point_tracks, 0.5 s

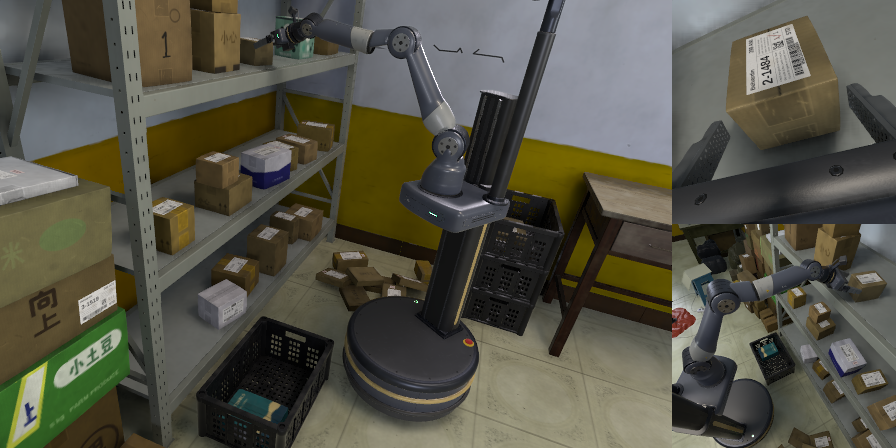R -259 -681 1648, -79 5 61, 57 -32 76, 110. Camera 1517, 12 -88 -45
0: (289.9, 34.2, 1.575)
1: (255.0, 44.4, 1.599)
2: (278.5, 44.2, 1.698)

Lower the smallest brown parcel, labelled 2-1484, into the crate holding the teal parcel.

0: (282.6, 34.7, 1.594)
1: (248.2, 44.7, 1.619)
2: (271.9, 44.5, 1.717)
